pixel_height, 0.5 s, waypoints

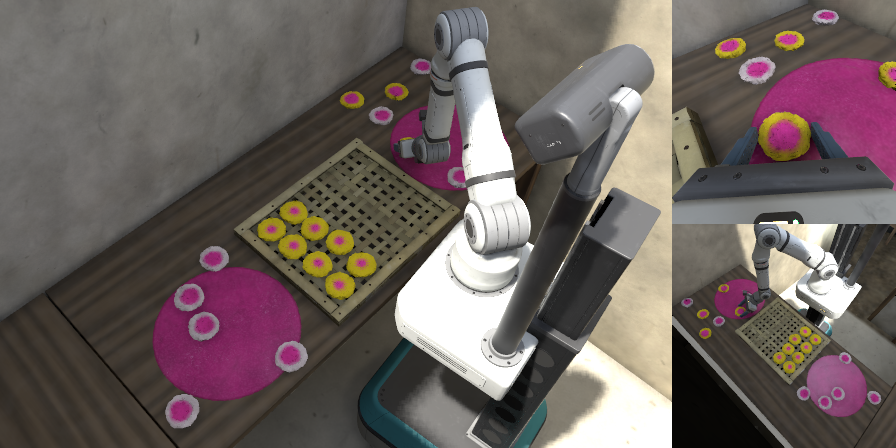R 225 1341 1286, -15 68 72, 98 -1 21, 75. Base. Camera 1360, 0 80 60, 100 -1 0

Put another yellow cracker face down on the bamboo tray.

R410137061492502499498 B500500500
